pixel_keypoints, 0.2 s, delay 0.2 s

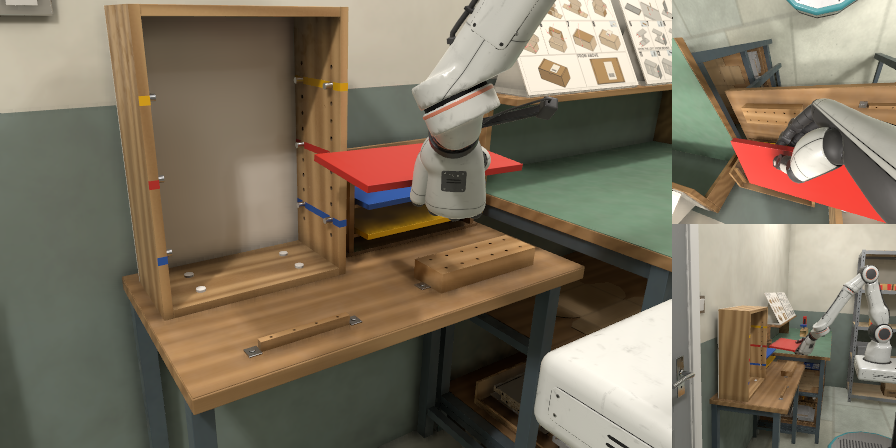R 216 -89 936, 21 -27 94, 0 96 27, 5, tips 21 53 176, 30 81 177, 6 79 178, -18 77 173, -38 78 155. Base. Camera 480, 0 -94 -35

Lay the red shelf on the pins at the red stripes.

R578437424583407435582427434t507541480i498483493m500487494r501491496l499500500 B500500500
